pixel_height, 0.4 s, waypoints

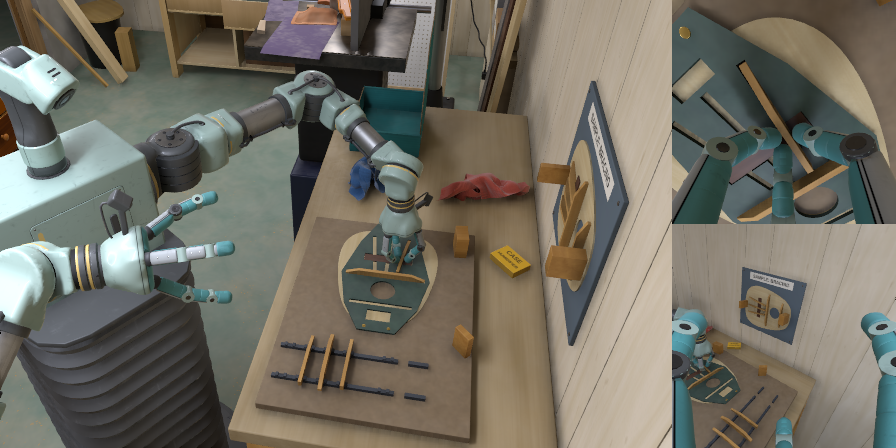R -161 572 622, 95 7 30, 26 33 -91, 142, tips 0 -82 147, 71 41 147, -71 41 147. L 149 990 1049, 6 100 -1, 95 -6 -32, 10, tips 0 18 147, 9 -6 146, -9 -6 146. Base. Camera 1033, 0 65 76, 100 0 0

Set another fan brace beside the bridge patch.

R217247460 L397253064500500500525t500508500i513493501m487493501 B500500500
